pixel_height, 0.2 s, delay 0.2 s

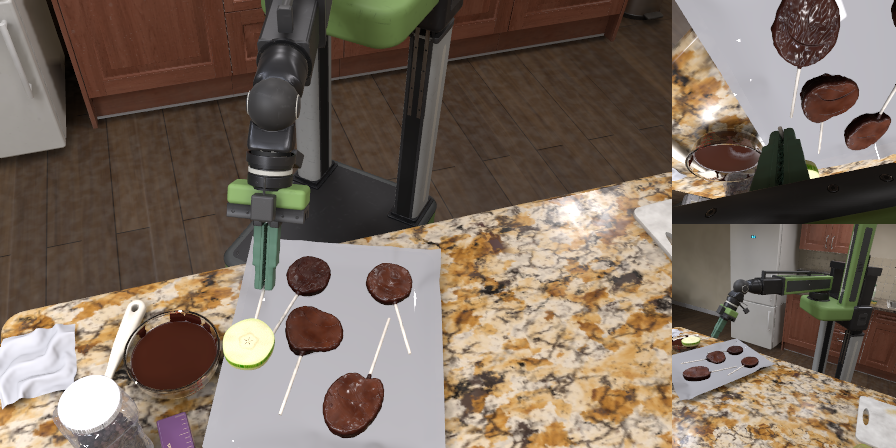R -103 774 621, -7 85 -53, 99 -1 -14, 3. Camera 867, 0 73 69, 100 0 0

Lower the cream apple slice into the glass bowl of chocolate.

R212276090502531499497
